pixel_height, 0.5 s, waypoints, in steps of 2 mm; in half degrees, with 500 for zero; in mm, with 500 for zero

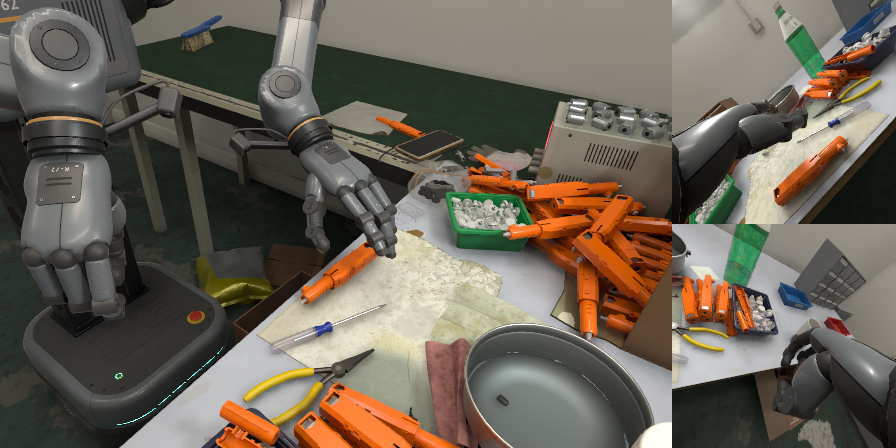R -208 313 318, 1 100 0, 18 -1 -98, 10, tips 17 28 107, 26 64 109, 6 44 75, -13 40 66. L 24 374 495, 22 94 -25, -59 33 73, 36, tips 72 -71 95, 32 -132 107, 6 -115 125, -16 -85 121. Camera 1192, 1 57 82, 100 -2 0

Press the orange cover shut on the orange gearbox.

R112296440500500500501t500500500i499500500m500500500r500500500 L347239409499501500464t482490492i495546520m500533493r499493495
